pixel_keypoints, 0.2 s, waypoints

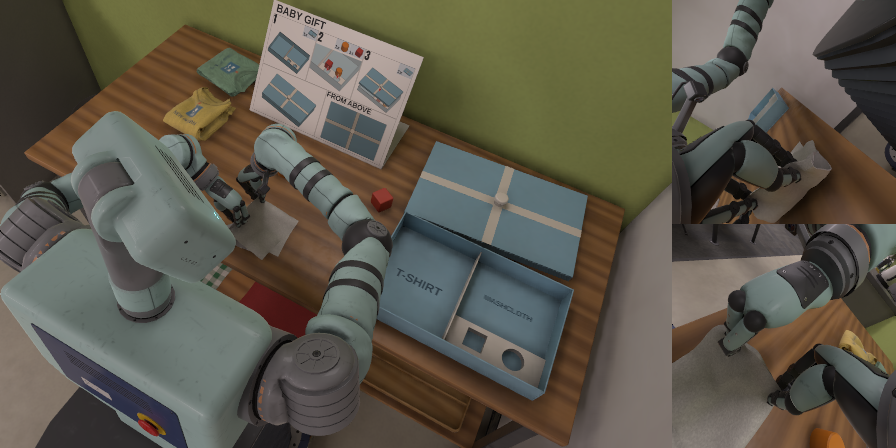R -185 -61 1145, 16 63 76, -89 -25 39, 0, tips 12 28 105, 17 40 105, 4 40 104. L -222 -4 1105, 16 63 76, -88 -25 40, 0, tips 12 -28 105, 18 -39 104, 6 -41 106. Base. Camera 994, 7 -55 -83

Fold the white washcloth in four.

R401406511421461509414458510t502522491i499487494m500496497 L380442513395494510402497510t503476491i498512494m498508496 B500500500
